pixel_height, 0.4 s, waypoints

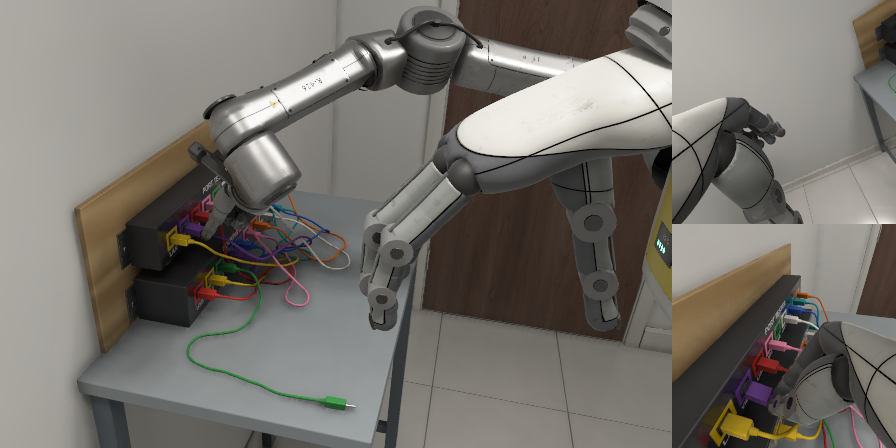R -183 446 838, -56 82 14, 23 0 97, 0, tips 17 40 135, 18 56 136, 7 47 79, -11 44 71. L 97 189 286, 0 100 0, 100 0 -8, 104, tips 9 10 133, 25 -112 135, 6 -113 135, -11 -113 131. Base. Camera 585, 2 46 89, 100 -4 0

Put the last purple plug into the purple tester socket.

R207227139t501511497i501491497m500500496r500500498 L491293396500500500500 B500500500
